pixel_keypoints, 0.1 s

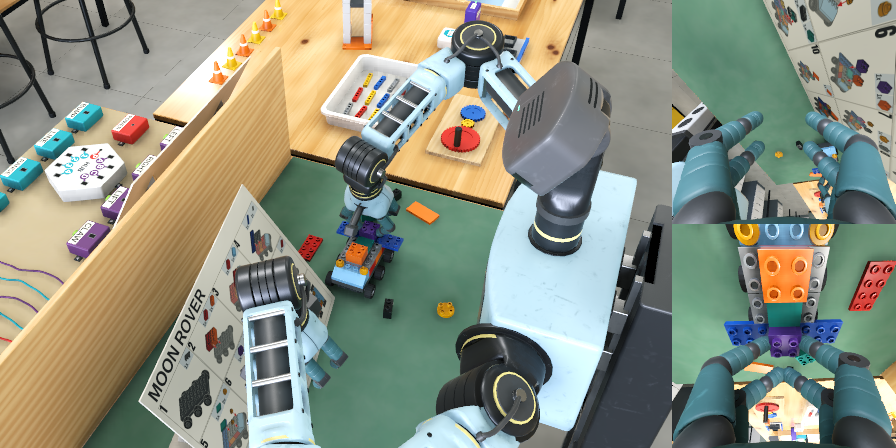R 71 -7 1401, 13 44 89, -92 -29 28, 25, tips 18 -19 130, 19 22 131, -19 4 126, -19 -6 127. L -36 195 1051, 20 54 82, -75 -46 48, 43, tips 19 30 131, 19 -29 131, -19 -30 131, -19 30 131. Base. Camera 1973, -3 -71 -71

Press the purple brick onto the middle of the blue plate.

R530450500543497502528490499t500518494i500469486m500484491r500516491 L453647500457682501491720499t500500500i500500500m500501500r500500500 B500500500
